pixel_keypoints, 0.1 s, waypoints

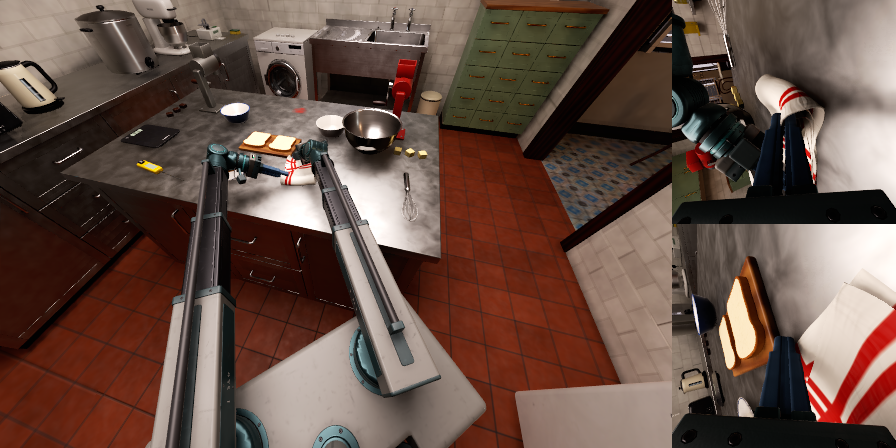R -182 -304 999, -47 -18 86, 31 88 35, 0. L -200 -192 876, 88 17 44, -45 61 65, 2. Camera 606, 0 -63 -78

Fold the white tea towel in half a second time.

R468396498458396499459402499 L417413501448427496448424505
